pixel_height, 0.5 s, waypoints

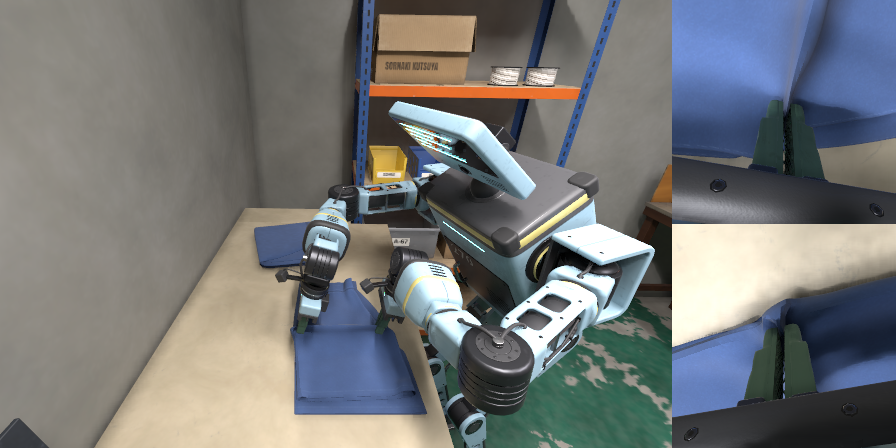R -81 623 639, -26 97 1, -1 -1 100, 4. L 123 624 641, -26 96 0, -1 0 100, 4. Base. Camera 676, 1 45 89, 100 -1 0

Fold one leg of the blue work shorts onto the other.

R301332031500500499496 L378333030501500500497 B500500500
